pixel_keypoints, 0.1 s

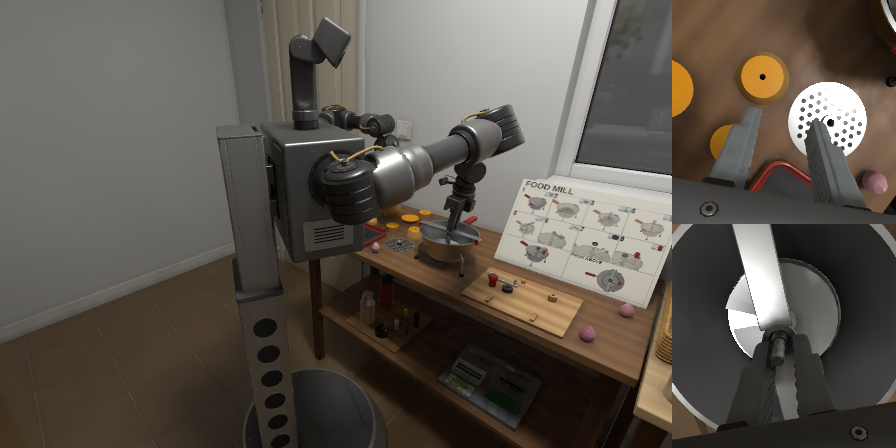R 394 9 1150, -9 86 51, 71 -30 63, 15. L 269 -109 1336, 37 90 24, -36 38 -85, 34. Base. Camera 623, -2 -91 -41

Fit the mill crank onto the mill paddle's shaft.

R626445489614496490619491490 L557415501565461501568454501 B500500500
